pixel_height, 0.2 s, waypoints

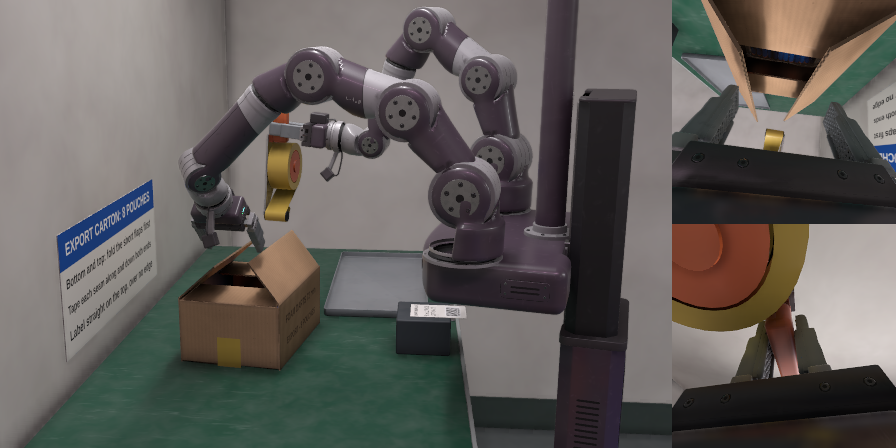R -132 232 1908, -96 -10 26, -26 0 -97, 26. L -198 418 1605, 18 75 64, -96 1 26, 94. Base. Camera 658, 0 23 97, 100 0 0

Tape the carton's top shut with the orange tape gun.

R276146384500500501474 L234255211500501500483 B500500500
